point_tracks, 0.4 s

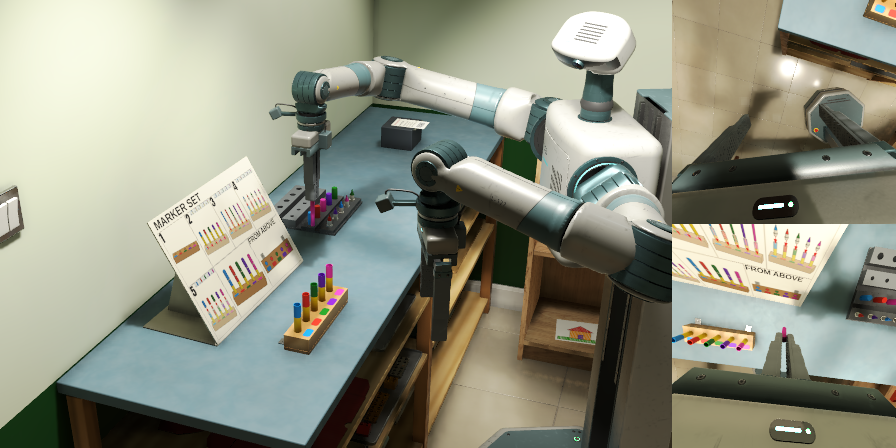R -56 -71 2063, 0 90 43, 36 -40 84, 8. L 162 145 1456, 1 90 43, -4 -43 90, 128. Base. Camera 1836, 0 -90 -43
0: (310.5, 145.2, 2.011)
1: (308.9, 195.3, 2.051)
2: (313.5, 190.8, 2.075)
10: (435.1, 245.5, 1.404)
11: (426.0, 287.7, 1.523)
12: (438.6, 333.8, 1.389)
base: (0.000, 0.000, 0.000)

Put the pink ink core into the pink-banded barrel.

0: (323.0, 163.4, 1.912)
1: (321.9, 215.0, 1.955)
2: (325.2, 211.5, 1.972)
10: (435.3, 245.6, 1.404)
11: (426.1, 287.9, 1.522)
12: (438.6, 334.0, 1.389)
